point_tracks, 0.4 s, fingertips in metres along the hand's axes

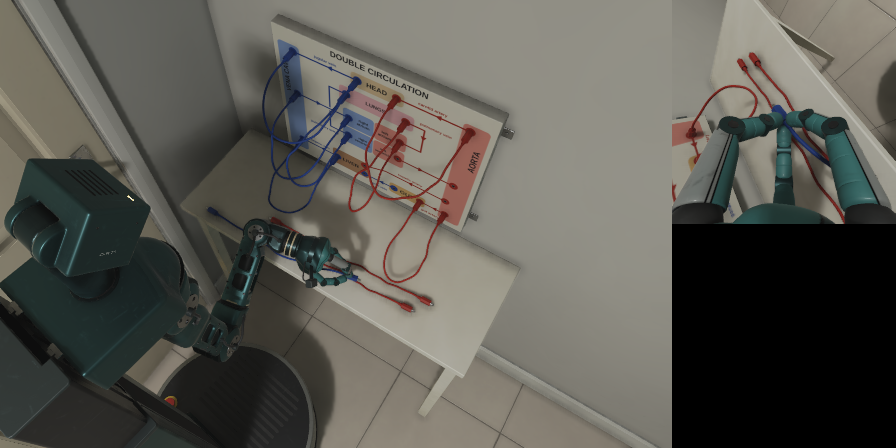R 23 125 1306, 69 47 55, -65 6 76, 6, tips 0 -10 150, 10 6 150, -10 6 150. Base. Camera 1262, -2 -50 -87
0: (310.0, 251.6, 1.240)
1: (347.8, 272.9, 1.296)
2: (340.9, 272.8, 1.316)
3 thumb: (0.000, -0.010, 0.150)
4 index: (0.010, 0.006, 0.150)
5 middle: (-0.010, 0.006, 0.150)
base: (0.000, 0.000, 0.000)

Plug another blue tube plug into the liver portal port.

0: (311.1, 253.4, 1.227)
1: (345.3, 263.7, 1.310)
2: (339.1, 263.7, 1.322)
4 index: (0.006, 0.003, 0.149)
5 middle: (-0.006, 0.004, 0.149)
